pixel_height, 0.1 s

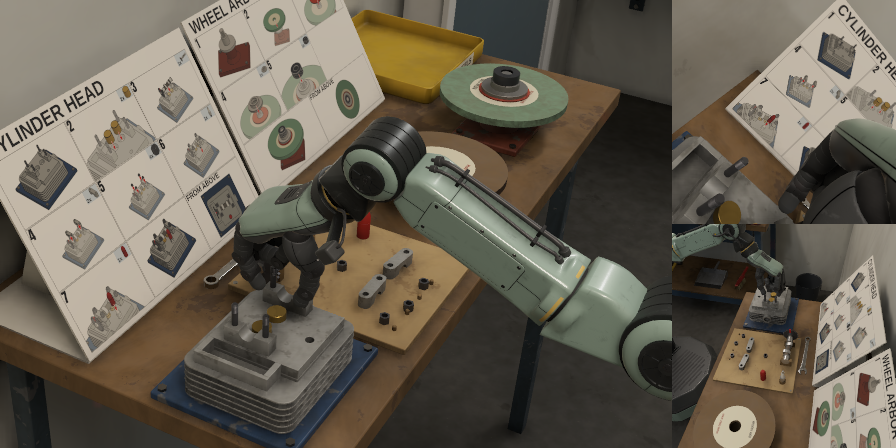R -26 799 1079, 5 99 16, -88 -3 47, 23, tips 20 27 148, 20 86 150, 8 52 89, -13 48 79. Camera 918, 3 55 84, 100 -5 0

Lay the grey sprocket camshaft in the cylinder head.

R279273138500500500501t500500500i500500500m500500500r500500499
